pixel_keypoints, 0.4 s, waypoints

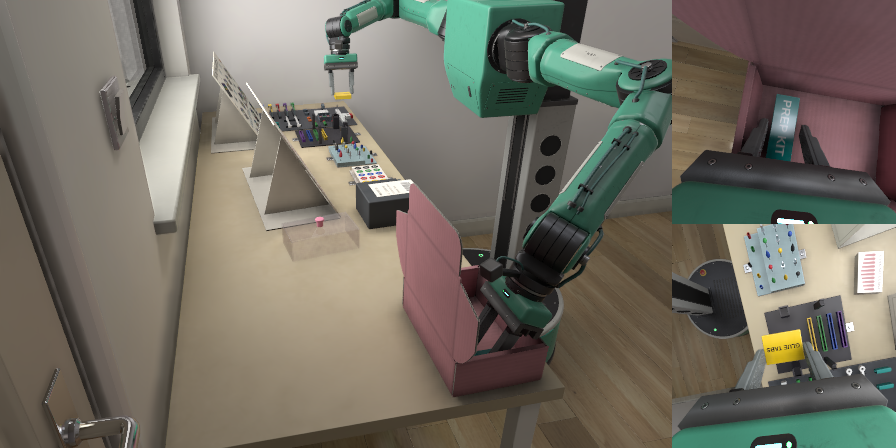R 21 -461 1801, 6 98 21, -99 8 -12, 55. L 238 202 841, -41 84 35, -21 -47 86, 47. Base. Camera 625, -3 -88 -48

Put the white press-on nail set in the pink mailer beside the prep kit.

R503247500515300500496302501 L690487444 B500500500
